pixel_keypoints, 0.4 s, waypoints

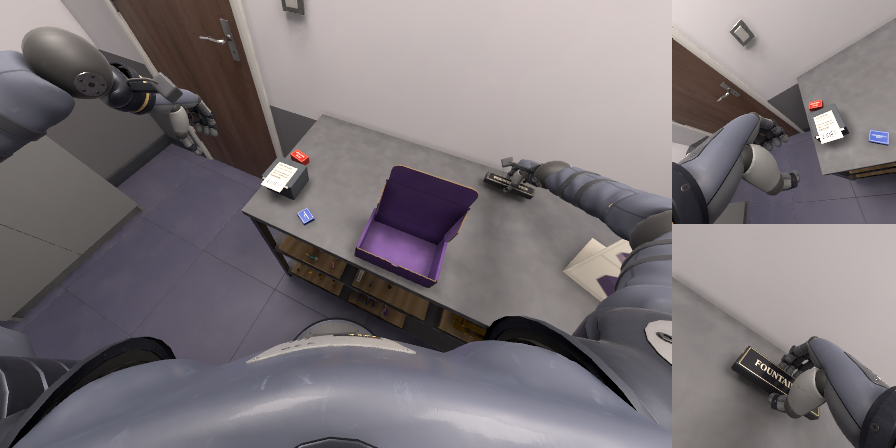R 612 -147 793, 8 37 93, 48 -83 29, 36, tips 15 18 124, 21 69 126, 4 69 125, -12 69 122, -27 65 110. L -294 -187 498, 0 49 87, -21 85 -48, 47, tips 15 -16 124, 21 -78 125, 5 -78 126, -12 -78 121, -27 -81 109. Base. Head -3 60. Camera 1460, 0 -49 -87

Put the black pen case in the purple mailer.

R717367339684417365686402363t500513498i500493499m500496499r500498499l500500500 L332290497360389498375359498t500501500i500499500m500500500l500500500 B500500500 E500500
